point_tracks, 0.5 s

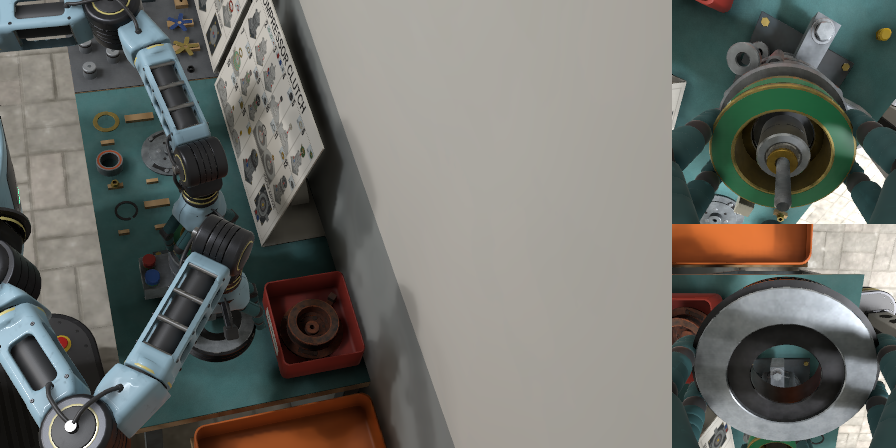R -183 150 1461, -14 55 82, -95 16 -26, 112, tips 18 -63 131, 19 67 130, -19 67 130, -19 -64 131. L -238 25 1637, -13 55 83, -74 50 -45, 78, tips 19 46 131, 19 -48 131, -19 -48 131, -19 47 131. Base. Camera 1553, 13 -55 -82
0: (219.2, 281.2, 1.362)
1: (258.0, 312.1, 1.478)
2: (174.2, 327.6, 1.444)
3: (0.018, -0.063, 0.131)
4: (0.019, 0.067, 0.130)
5: (-0.019, 0.067, 0.130)
6: (-0.019, -0.064, 0.131)
10: (199.1, 198.0, 1.538)
11: (175.0, 251.9, 1.615)
12: (220.4, 223.2, 1.659)
13: (0.019, 0.046, 0.131)
14: (0.019, -0.048, 0.131)
15: (-0.019, -0.048, 0.131)
16: (-0.019, 0.047, 0.131)
base: (0.000, 0.000, 0.000)

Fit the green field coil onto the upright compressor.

0: (218.8, 279.7, 1.359)
1: (253.8, 311.6, 1.474)
2: (177.9, 325.6, 1.443)
3: (0.017, -0.025, 0.134)
4: (0.022, 0.010, 0.132)
5: (-0.016, 0.007, 0.131)
6: (-0.016, -0.007, 0.131)
10: (198.0, 198.3, 1.537)
11: (177.5, 250.2, 1.617)
12: (216.1, 225.8, 1.655)
13: (0.019, 0.009, 0.124)
14: (0.021, 0.008, 0.115)
15: (-0.017, 0.008, 0.116)
16: (-0.017, -0.008, 0.115)
